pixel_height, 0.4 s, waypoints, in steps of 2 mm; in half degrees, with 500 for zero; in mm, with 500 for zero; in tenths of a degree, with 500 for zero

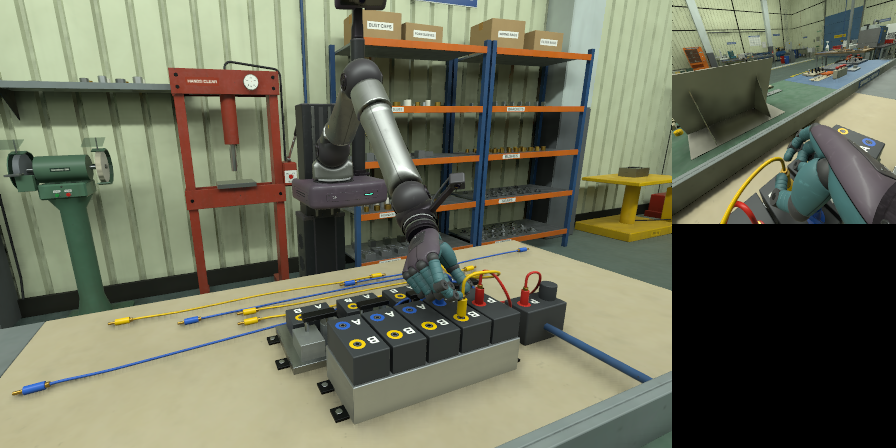R 192 254 497, 51 70 -50, -60 -13 -79, 8, tips 18 30 107, 18 64 108, 6 43 74, -10 40 66, -21 39 59. Base. Camera 1212, -1 25 97, 100 3 0

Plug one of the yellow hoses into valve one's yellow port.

R464299479500500500494t500504500i501495500m500500500r500500500l500500500 B500500500
